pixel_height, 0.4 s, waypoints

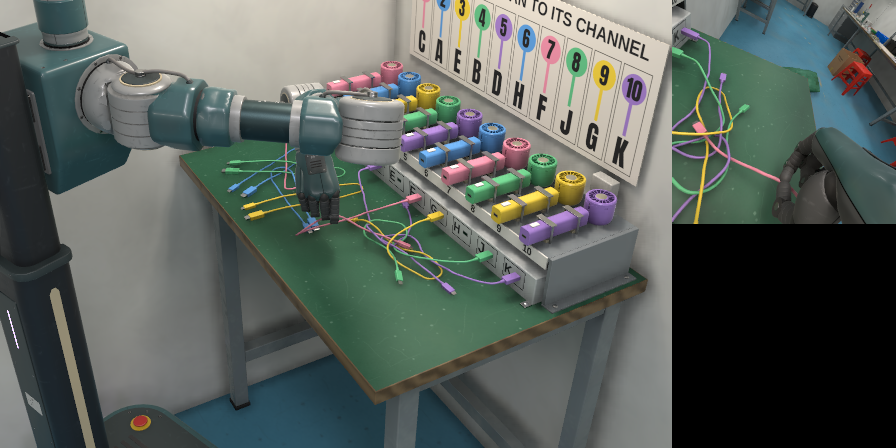R -7 827 1270, 11 99 7, 15 5 -99, 0, tips 17 40 107, 19 51 108, 6 45 62, -10 43 55, -22 42 50. Base. Camera 892, 0 55 83, 100 0 0

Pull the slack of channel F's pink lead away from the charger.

R325202112499520508500t502511494i502490494m500500500r500501499l501500500 B500500500
